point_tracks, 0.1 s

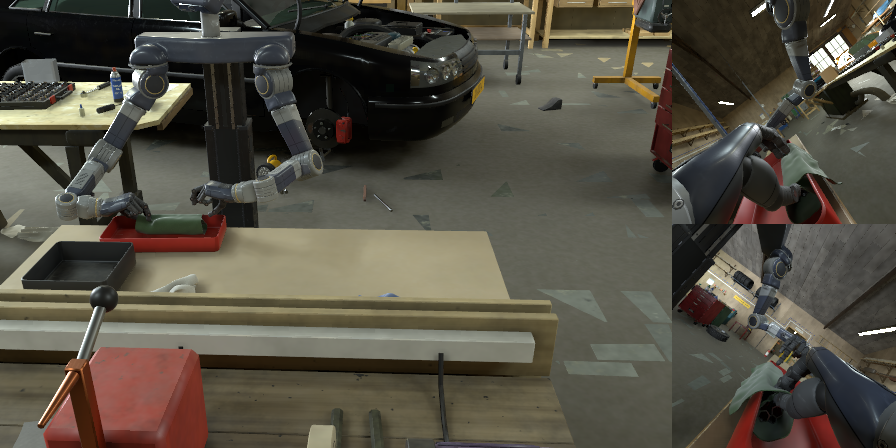R -603 -21 2097, 71 58 40, 68 -70 -21, 0, tips 14 38 125, 21 49 125, 7 49 125, -10 43 56, -22 42 51. L -420 -54 2094, -61 63 48, 75 65 10, 45, tips 15 -17 125, 24 -77 125, 7 -77 125, -10 -41 66, -21 -39 59. Base. Camera 1744, -1 -90 -43
0: (113.7, 194.1, 2.049)
1: (143.7, 218.7, 2.099)
2: (147.6, 214.3, 2.095)
3: (0.014, 0.038, 0.125)
4: (0.021, 0.049, 0.125)
5: (0.007, 0.049, 0.125)
6: (-0.010, 0.043, 0.056)
7: (-0.022, 0.042, 0.051)
10: (222.7, 180.9, 2.037)
11: (210.7, 212.6, 2.097)
12: (194.8, 199.2, 2.090)
13: (0.015, -0.017, 0.125)
14: (0.024, -0.077, 0.125)
15: (0.007, -0.077, 0.125)
16: (-0.010, -0.041, 0.066)
17: (-0.021, -0.039, 0.059)
base: (0.000, 0.000, 0.000)

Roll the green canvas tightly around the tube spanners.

0: (113.8, 194.0, 2.050)
1: (143.8, 218.6, 2.099)
2: (147.7, 214.2, 2.095)
3: (0.018, 0.067, 0.112)
4: (0.019, 0.034, 0.118)
5: (0.005, 0.037, 0.119)
6: (-0.011, 0.043, 0.055)
7: (-0.021, 0.041, 0.051)
10: (222.7, 182.2, 2.034)
11: (210.4, 213.9, 2.094)
12: (194.7, 200.5, 2.088)
14: (0.024, -0.077, 0.126)
15: (0.006, -0.077, 0.125)
16: (-0.010, -0.041, 0.065)
17: (-0.021, -0.039, 0.060)
